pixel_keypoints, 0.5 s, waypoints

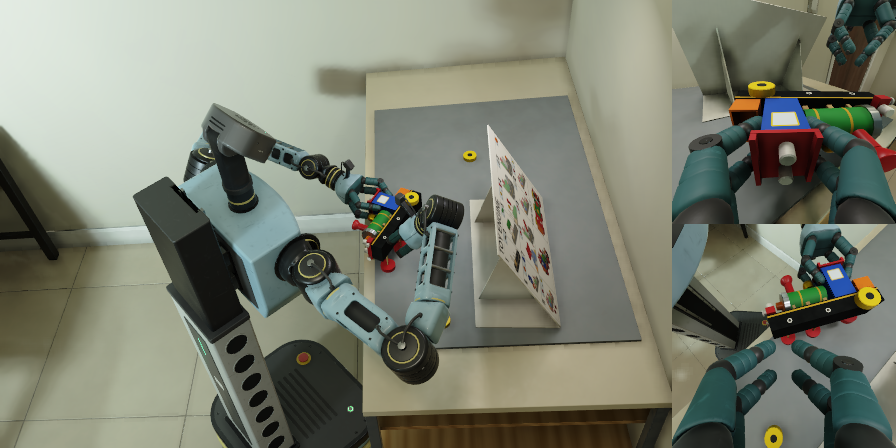R 156 38 1673, -29 27 92, 73 -55 39, 15, tips 19 -16 131, 19 16 131, -19 16 131, -19 -16 131. L 119 -48 1870, 81 49 -34, -59 62 -52, 38, tips 19 27 131, 19 -27 130, -19 -27 131, -19 27 131. Base. Camera 2213, -13 -68 -72

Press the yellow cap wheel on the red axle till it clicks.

R586503500559530499571516501t500499500i500500500m500500500r500500500 L507443503540482505549467501t500490498i500518495m500519494r500481495 B500500500
